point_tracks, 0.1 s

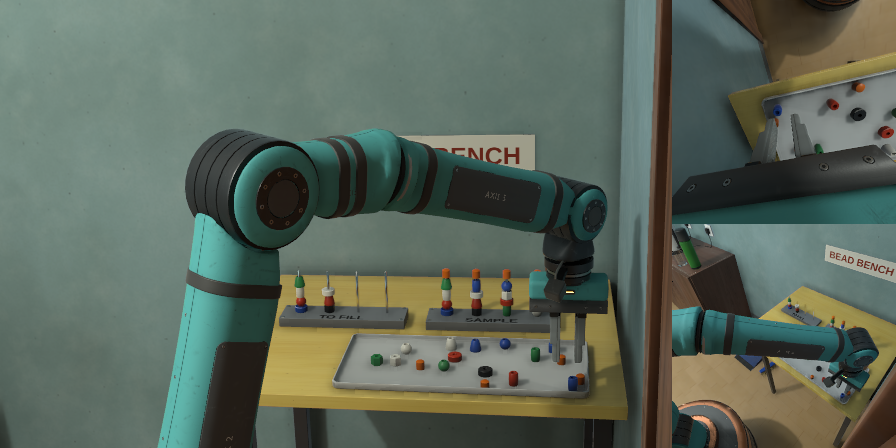R 343 191 1627, 5 95 31, -98 -1 20, 21. Camera 757, -5 -95 -30
0: (567.6, 276.3, 1.590)
1: (580.2, 352.3, 1.623)
2: (552.2, 351.3, 1.631)

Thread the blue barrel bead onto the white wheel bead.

0: (572.8, 287.9, 1.590)
1: (585.9, 363.9, 1.622)
2: (557.9, 362.9, 1.630)
